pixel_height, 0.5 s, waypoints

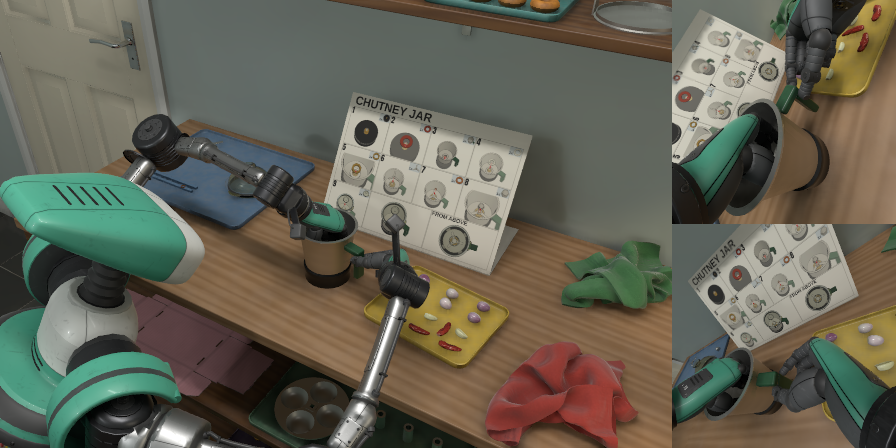R 49 785 976, -68 41 60, 72 27 63, 9, tips 15 30 124, 15 63 125, 7 45 63, -10 43 56, -22 42 51. L -24 825 1044, -5 99 15, -95 0 -31, 15, tips 19 -27 124, 14 -69 125, 7 -44 64, -10 -41 57, -21 -40 52. Base. Camera 878, 0 58 81, 100 0 0

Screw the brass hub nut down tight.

R362258094500500500491t503513496i502489497m500500500r500500500l500500500 L325253053500507500501t500501500i500499500m500499499r499499499l500499499 B500500500
